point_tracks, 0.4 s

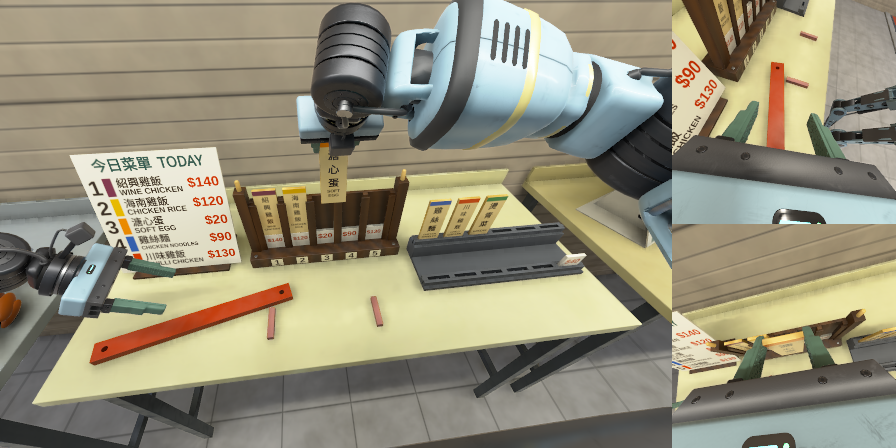R -4 -139 449, -9 4 100, 99 -8 9, 51. L -325 123 481, 77 32 55, 22 68 -70, 69. Base. Head -7 44. Camera 1363, 0 -72 -69
0: (340.0, 110.8, 0.330)
1: (312.6, 144.5, 0.446)
2: (352.7, 142.3, 0.453)
10: (76.8, 275.2, 0.414)
11: (155.3, 310.1, 0.450)
12: (167.3, 269.4, 0.512)
base: (0.000, 0.000, 0.000)
head: (-0.113, 0.768)

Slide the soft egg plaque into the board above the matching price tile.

0: (324.1, 105.4, 0.368)
1: (305.3, 137.3, 0.485)
2: (336.6, 135.8, 0.490)
10: (76.9, 275.1, 0.414)
11: (155.4, 310.1, 0.450)
12: (167.5, 269.3, 0.512)
